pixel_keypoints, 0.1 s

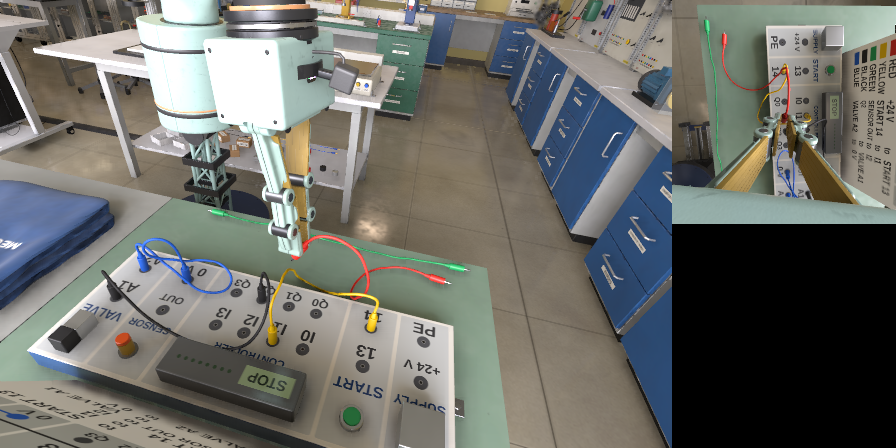R -57 14 473, 2 84 54, -41 50 -76, 11. Camera 1279, 8 -79 -61

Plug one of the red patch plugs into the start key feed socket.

R453434492480553463473565481
